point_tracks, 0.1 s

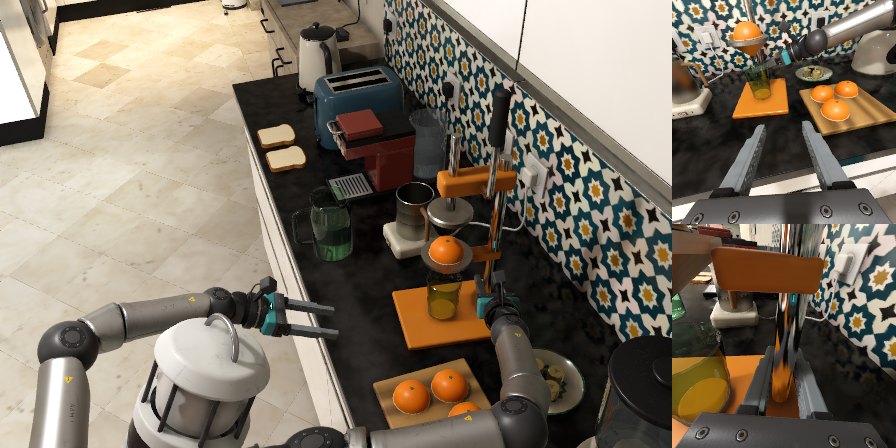R 328 122 1370, 3 -36 93, 100 -3 -4, 24. L -12 196 1244, 93 19 32, 14 63 -76, 50. Camera 1060, -5 -77 -64
0: (496.5, 305.2, 1.258)
1: (475.0, 279.1, 1.371)
2: (495.1, 278.6, 1.369)
10: (270.8, 312.8, 1.205)
11: (331.1, 335.0, 1.218)
12: (326.5, 308.4, 1.271)

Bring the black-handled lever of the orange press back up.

0: (512.2, 302.2, 1.264)
1: (493.2, 276.3, 1.377)
2: (508.8, 276.2, 1.374)
10: (271.6, 312.6, 1.206)
11: (331.9, 334.9, 1.218)
12: (327.2, 308.3, 1.272)
